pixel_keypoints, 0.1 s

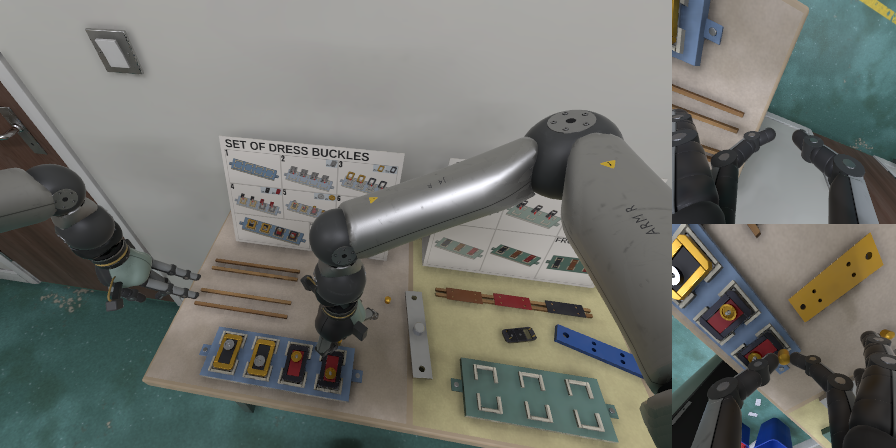R 5 230 642, 0 66 76, 67 -56 48, 11, tips 0 -15 145, 23 88 139, 0 14 147, -23 88 139. L -408 156 699, 0 65 76, -98 14 -12, 18, tips 0 19 145, 23 -101 131, 0 -17 147, -23 -100 131. Base. Head -3 49. Camera 712, 0 -66 -75

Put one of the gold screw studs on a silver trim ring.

R467639486468684491474671485t500503499i500500500m500494497r500500500 L286559500302607499324602501t500500500i500498498m500500500r500497497 B500500500
